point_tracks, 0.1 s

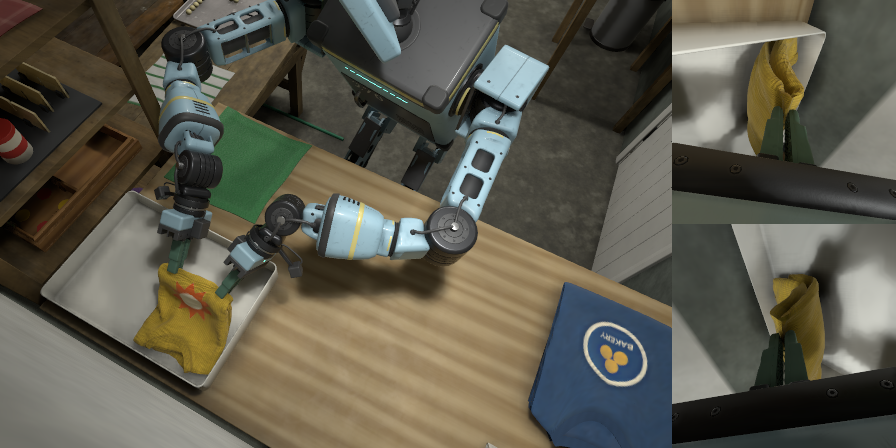R -332 87 911, -29 94 19, 25 -11 96, 4. L -226 135 891, -63 73 25, -25 11 -96, 5. Base. Camera 991, 4 -46 -89
0: (188.0, 210.5, 0.889)
1: (171.0, 266.4, 0.900)
2: (178.0, 264.0, 0.923)
10: (257.9, 246.8, 0.861)
11: (220.1, 291.1, 0.880)
12: (226.2, 287.9, 0.903)
base: (0.000, 0.000, 0.000)

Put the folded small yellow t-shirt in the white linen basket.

0: (191.9, 209.0, 0.899)
1: (177.0, 263.6, 0.917)
2: (182.7, 261.4, 0.936)
10: (260.6, 244.6, 0.871)
11: (224.8, 287.6, 0.897)
12: (229.7, 284.8, 0.916)
